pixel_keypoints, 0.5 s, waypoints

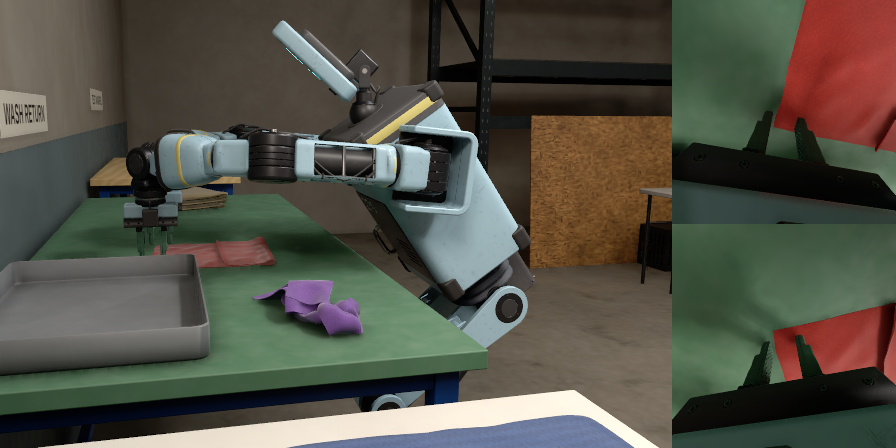R -441 38 1662, -1 98 17, 98 -3 22, 32. L -399 75 1439, 0 98 17, 97 -4 22, 32. Base. Camera 339, 1 -99 -17

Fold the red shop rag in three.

R323455501315525501336524501 L315474501
